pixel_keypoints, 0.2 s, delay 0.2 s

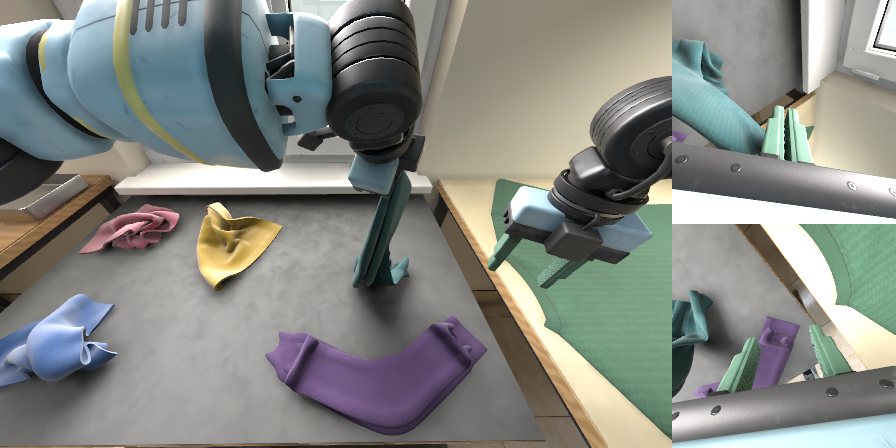R 276 69 336, -1 73 68, 89 31 -32, 56. L 86 -81 366, 29 13 95, 32 -95 3, 3. Base. Head 0 43. Camera 609, 0 -73 -68

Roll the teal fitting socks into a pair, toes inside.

L519465605536469571532492576 B500500500
